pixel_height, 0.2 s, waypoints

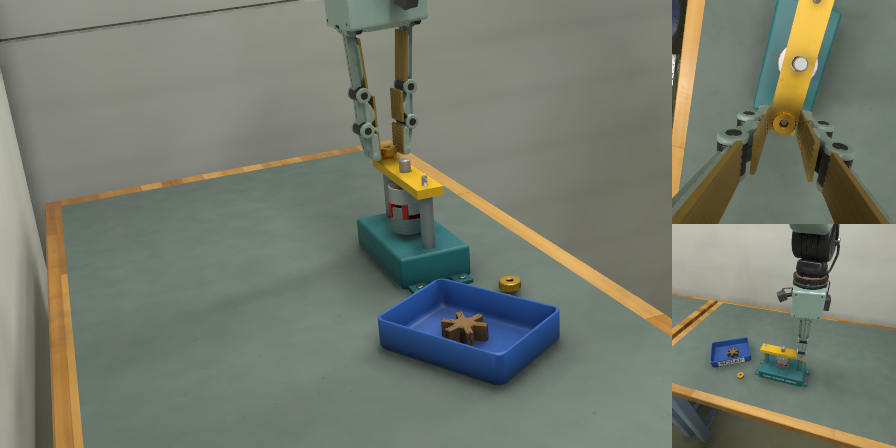R 37 347 1252, 0 100 0, -91 0 -41, 34. Camera 510, -3 35 94, 100 10 0

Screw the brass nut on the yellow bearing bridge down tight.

R385138163500457500500
